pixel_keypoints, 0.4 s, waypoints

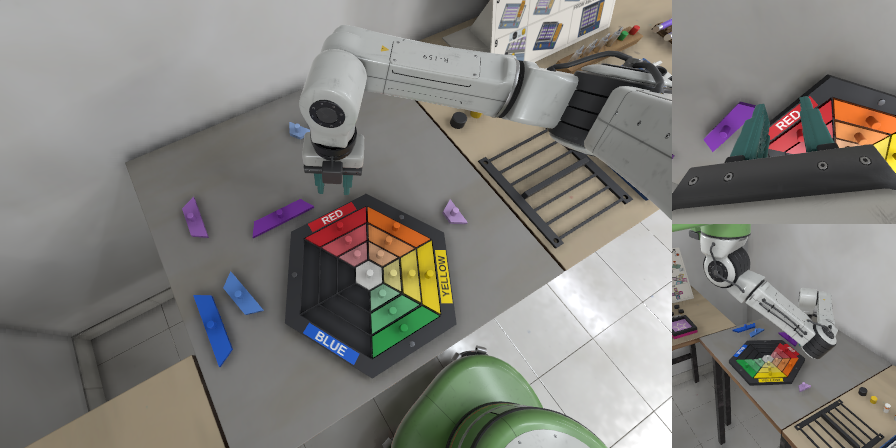R -4 -74 624, 0 41 91, 100 5 -2, 38. Base. Head -45 66. Camera 608, 0 -41 -91

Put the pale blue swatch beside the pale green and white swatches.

R457280620451344606476356594 B500500500
